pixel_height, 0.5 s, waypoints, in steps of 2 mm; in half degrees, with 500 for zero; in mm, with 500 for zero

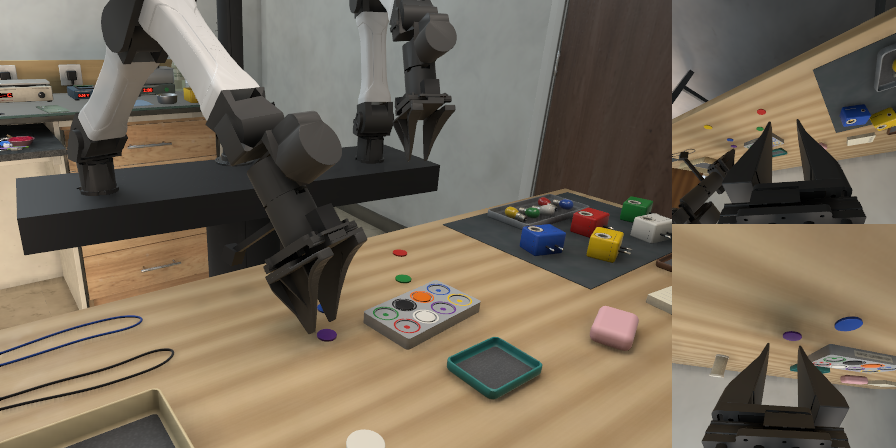R -9 340 553, 49 77 -41, 63 2 78, 36. L 161 230 961, 10 89 -44, 97 1 22, 31. Camera 1168, 1 36 93, 100 -4 0

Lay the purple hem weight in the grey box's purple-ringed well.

R322325407498503495500 L416154469500500500500
